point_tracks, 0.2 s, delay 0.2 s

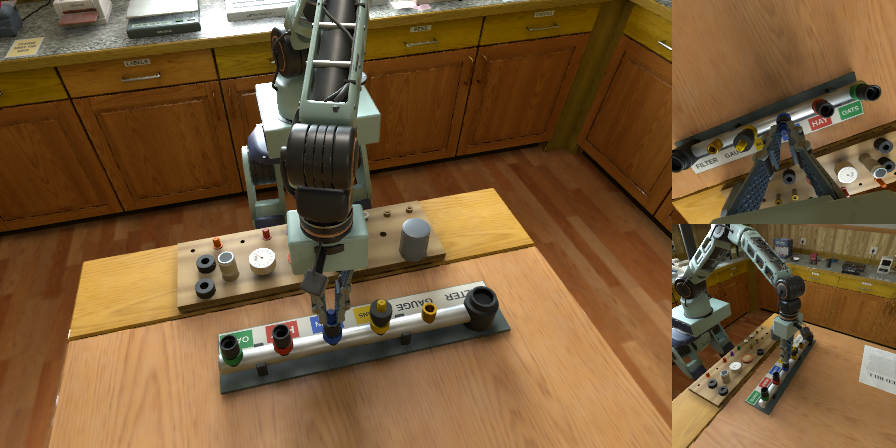R -7 126 677, 2 70 71, -99 9 -6, 13. Base. Camera 694, -2 -70 -71
0: (327.3, 255.3, 0.591)
1: (340.9, 306.9, 0.678)
2: (319.0, 309.1, 0.676)
base: (0.000, 0.000, 0.000)

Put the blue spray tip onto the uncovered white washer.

0: (327.3, 256.8, 0.594)
1: (339.8, 308.1, 0.680)
2: (320.3, 310.2, 0.678)
